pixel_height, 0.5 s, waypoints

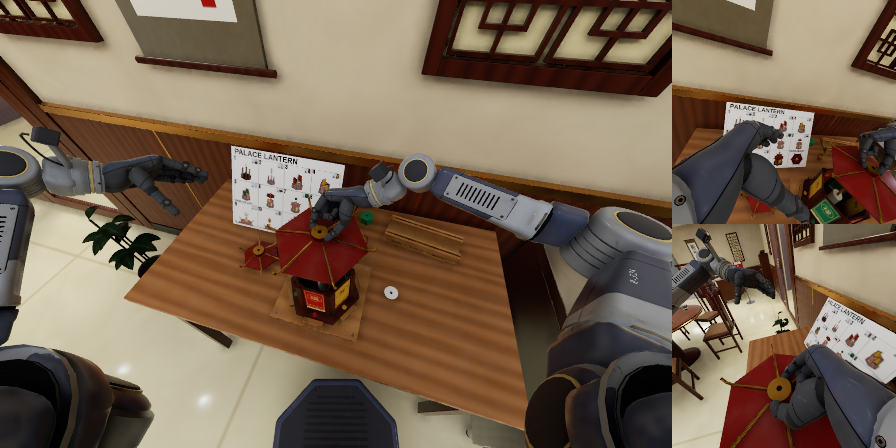R -33 421 328, -50 70 -51, -72 0 70, 18, tips 15 24 124, 15 68 125, 7 45 63, -11 43 56, -22 42 51. L -319 349 381, 78 62 -11, -15 0 -99, 96, tips 15 12 123, 21 -106 124, 4 -106 125, -13 -107 122, -28 -104 102. Base. Camera 738, 0 77 64, 100 0 0

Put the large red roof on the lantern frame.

R322246251501499500485t503521494i503480494m500500500r500500500l501499501 L188190389500500500500 B500500500
